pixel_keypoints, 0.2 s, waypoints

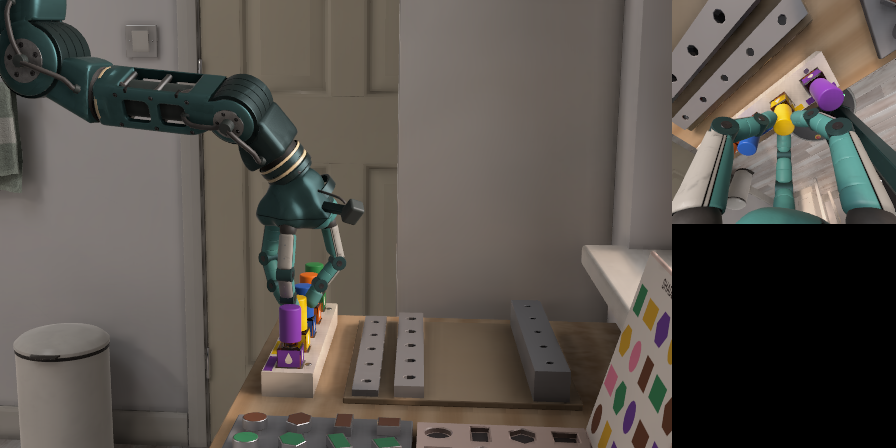R -49 90 1239, -2 98 20, -96 4 -29, 19, tips 0 -18 152, 15 9 152, -15 9 152. Base. Camera 422, 0 -98 -19

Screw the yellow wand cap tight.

R460464500468608495450607505t500523487i469484479m531484479 B500500500
